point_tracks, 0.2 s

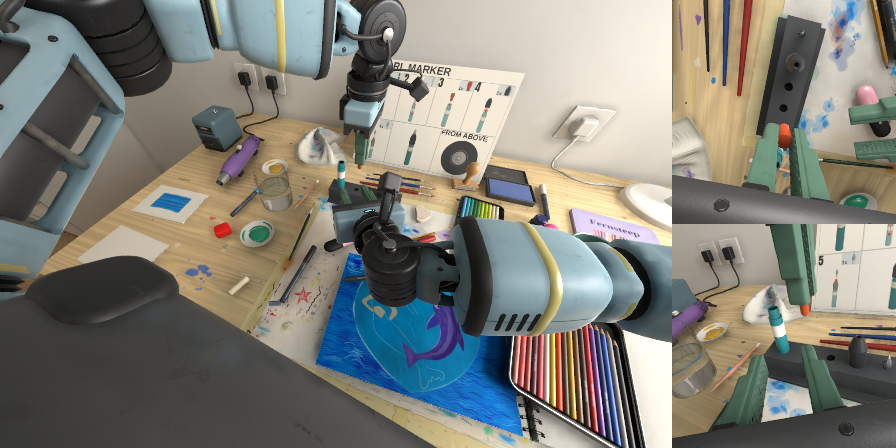R 37 -62 451, -16 -58 80, 98 -15 9, 32. L 54 -145 476, 1 63 78, -34 74 -59, 12. Base. Head 26 51. Camera 409, 0 -63 -77
0: (370.6, 227.4, 0.355)
1: (340.7, 193.8, 0.448)
2: (365.7, 190.3, 0.453)
10: (365.9, 94.3, 0.383)
11: (358.3, 159.2, 0.467)
12: (362.4, 150.9, 0.485)
base: (0.000, 0.000, 0.000)
head: (0.455, 0.885)

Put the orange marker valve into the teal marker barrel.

0: (370.5, 227.3, 0.355)
1: (340.6, 193.9, 0.449)
2: (365.7, 190.3, 0.453)
10: (349.0, 83.6, 0.379)
11: (345.2, 149.4, 0.467)
12: (348.2, 144.4, 0.478)
head: (0.453, 0.884)
